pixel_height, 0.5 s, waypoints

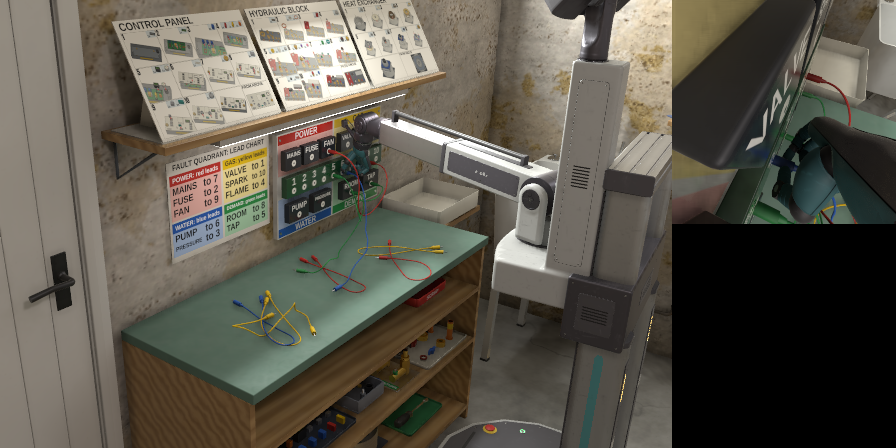R 47 806 2500, -60 80 -11, 53 50 69, 0, tips 16 37 103, 19 58 104, 7 32 70, -8 29 64, -17 31 57. Base. Camera 1027, 1 37 93, 100 -2 0

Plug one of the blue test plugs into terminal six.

R344175221500499500500t500499500i499501500m500500500r500500501l501500501 B500500500
